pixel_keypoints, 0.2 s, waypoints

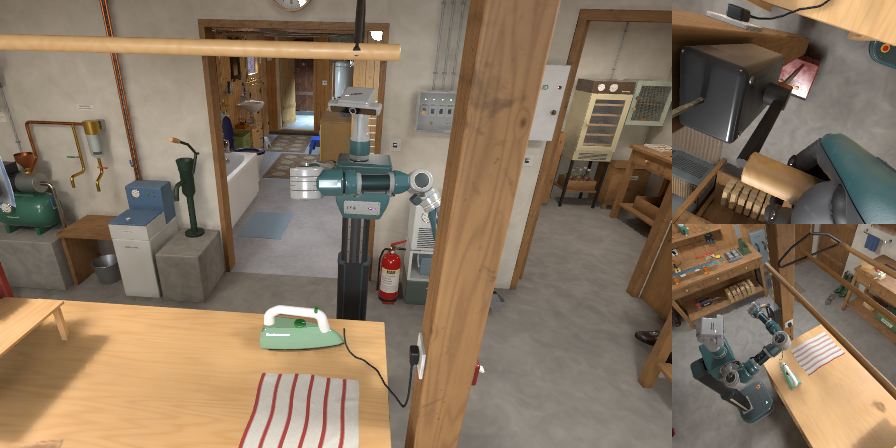R 374 51 1095, 87 40 -30, -25 87 43, 0, tips 18 36 125, 21 44 118, 6 34 96, -9 30 89, -19 34 83. Camera 939, 2 -91 -42

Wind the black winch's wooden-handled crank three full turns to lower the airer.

R578499501619521502616530502t501509497i498487490m500500500r499501499l502500501
